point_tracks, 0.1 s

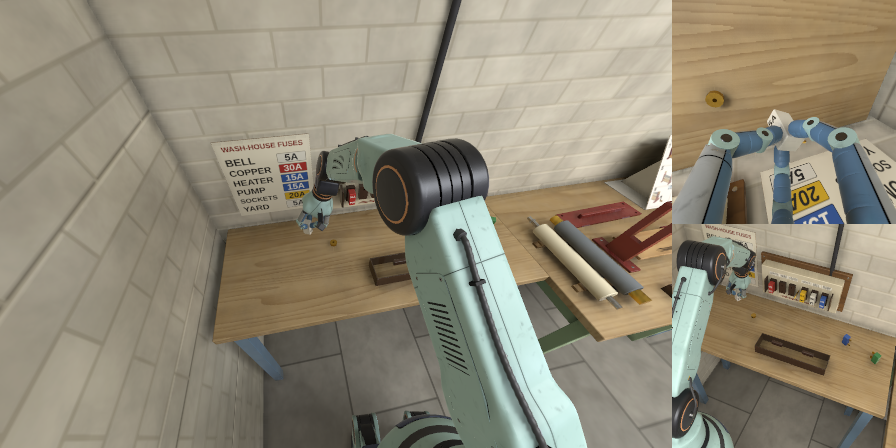R -89 -1 796, -33 56 76, -87 -49 -1, 13, tips 0 -10 142, 15 5 145, -16 6 145. Base. Head -3 48. Camera 1535, 0 -67 -75
0: (318.0, 199.7, 0.705)
1: (312.4, 225.0, 0.796)
2: (303.7, 220.1, 0.796)
3: (0.000, -0.010, 0.142)
4: (0.015, 0.005, 0.145)
5: (-0.016, 0.006, 0.145)
base: (0.000, 0.000, 0.000)
head: (-0.044, 0.842)

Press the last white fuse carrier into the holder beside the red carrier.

0: (334.9, 197.6, 0.677)
1: (330.4, 223.7, 0.772)
2: (321.6, 216.1, 0.780)
3: (0.000, 0.010, 0.129)
4: (-0.020, -0.010, 0.118)
5: (0.019, -0.009, 0.118)
